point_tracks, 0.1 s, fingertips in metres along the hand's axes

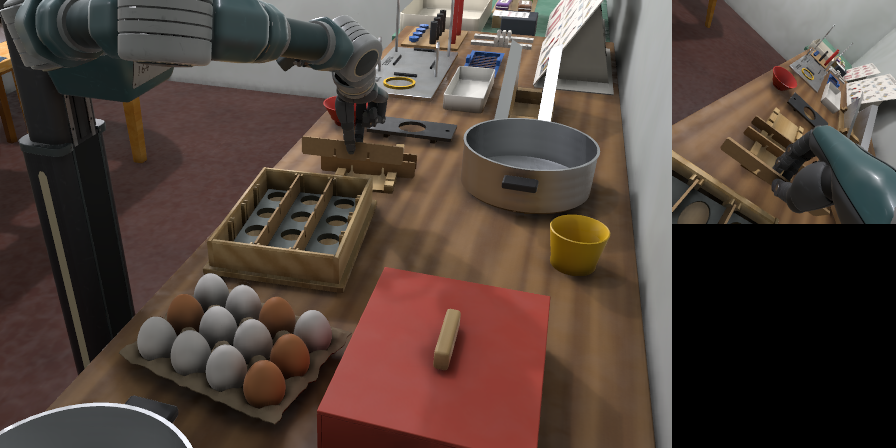R 27 -136 1156, 1 85 52, 20 -51 84, 0, tips 15 38 124, 24 52 126, 6 52 125, -10 40 61, -21 40 54. Base. Camera 566, 0 -86 -50
0: (351.5, 74.0, 1.094)
1: (350.1, 145.1, 1.148)
2: (352.2, 140.2, 1.164)
3 thumb: (0.015, 0.038, 0.124)
4 index: (0.024, 0.052, 0.126)
5 middle: (0.006, 0.052, 0.125)
6 ring: (-0.010, 0.040, 0.061)
7 little: (-0.021, 0.040, 0.054)
base: (0.000, 0.000, 0.000)

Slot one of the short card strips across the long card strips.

0: (336.9, 83.5, 1.051)
1: (336.0, 156.6, 1.106)
2: (338.6, 151.2, 1.123)
3 thumb: (0.016, 0.046, 0.122)
4 index: (0.023, 0.048, 0.124)
5 middle: (0.006, 0.048, 0.123)
6 ring: (-0.010, 0.041, 0.059)
7 little: (-0.021, 0.040, 0.053)
